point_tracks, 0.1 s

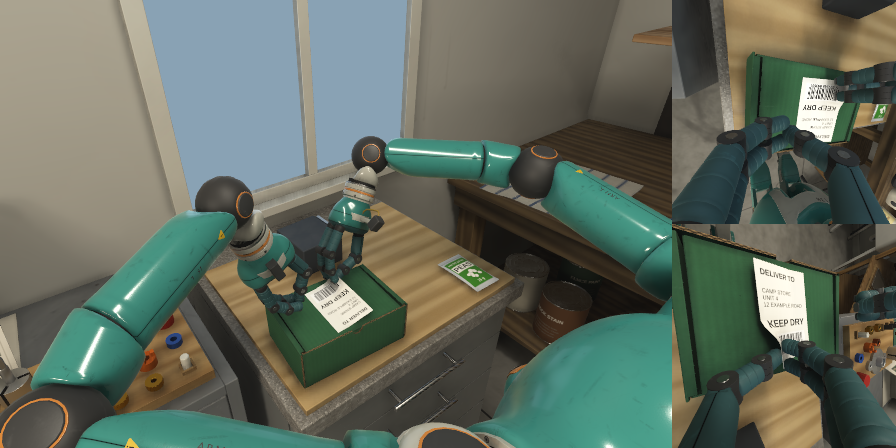R -4 95 808, -29 96 5, -74 -19 -64, 0, tips 0 -9 145, 12 5 147, -12 6 146. L -69 125 707, 31 64 70, 74 -62 24, 0, tips 0 7 145, 12 -2 146, -12 -2 146. Base. Camera 1504, -3 -85 -53
0: (351.7, 212.6, 0.802)
1: (337.0, 273.4, 0.815)
2: (329.2, 272.1, 0.802)
3: (0.000, -0.009, 0.145)
4: (0.012, 0.005, 0.147)
5: (-0.012, 0.006, 0.146)
10: (262.4, 255.7, 0.623)
11: (298.1, 294.2, 0.709)
12: (288.9, 302.3, 0.704)
13: (0.000, 0.007, 0.145)
14: (0.012, -0.002, 0.146)
15: (-0.012, -0.002, 0.146)
base: (0.000, 0.000, 0.000)

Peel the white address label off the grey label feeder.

0: (351.9, 212.7, 0.802)
1: (337.0, 273.4, 0.815)
2: (329.2, 272.1, 0.802)
3: (0.000, -0.006, 0.143)
4: (0.012, 0.002, 0.146)
5: (-0.012, 0.004, 0.146)
10: (266.7, 256.4, 0.625)
11: (301.8, 294.7, 0.711)
12: (292.6, 302.7, 0.706)
13: (0.000, 0.005, 0.144)
